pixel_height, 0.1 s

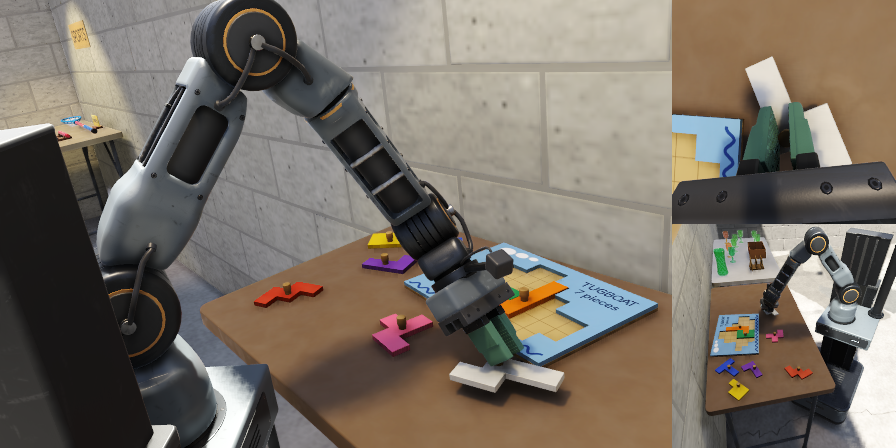R 146 444 652, 38 78 -49, -78 -1 -62, 13. Base. Camera 502, -6 34 94, 99 16 0

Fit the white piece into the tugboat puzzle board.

R502333077500486500487 B500500500
